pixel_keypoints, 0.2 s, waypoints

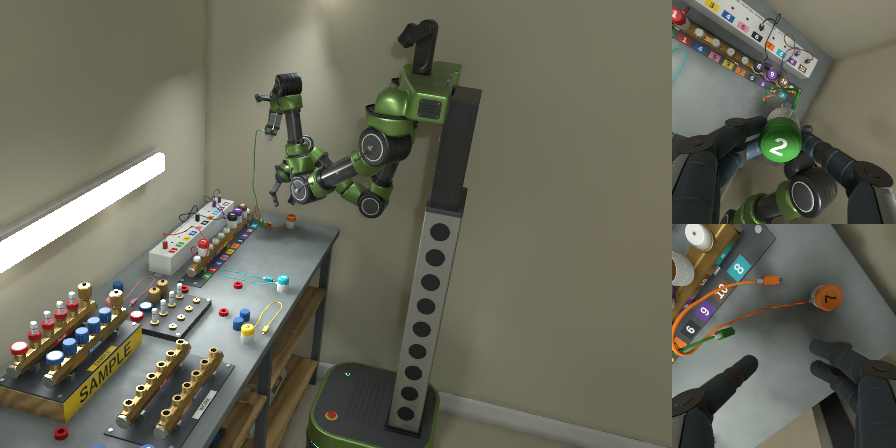R -202 -87 2491, -11 90 41, 80 -17 57, 49, tips 0 -34 145, 12 32 147, -12 33 147. L -235 -343 2281, -32 72 61, -12 -67 73, 27, tips 0 21 144, 12 -24 146, -12 -23 146. Base. Camera 1119, 10 -90 -41

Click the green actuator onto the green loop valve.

R450422500439467499456463501t500500500i500500500m500500500 L442314500433352498434359502t500466482i500533485m500533485 B500500500
